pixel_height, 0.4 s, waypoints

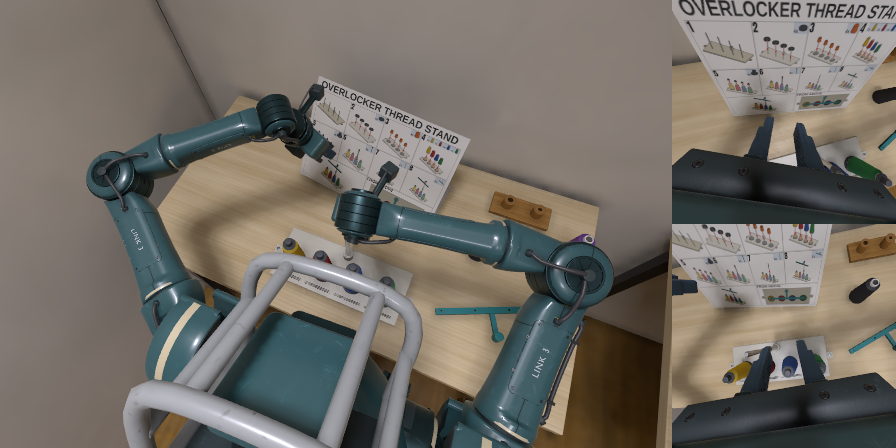R 37 667 336, 14 90 42, 94 1 -33, 35. L -60 692 530, 35 88 31, 66 0 -75, 29. Base. Camera 963, -5 90 44, 100 5 0

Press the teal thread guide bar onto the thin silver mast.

R425264215494522502501 L324148271 B500500500
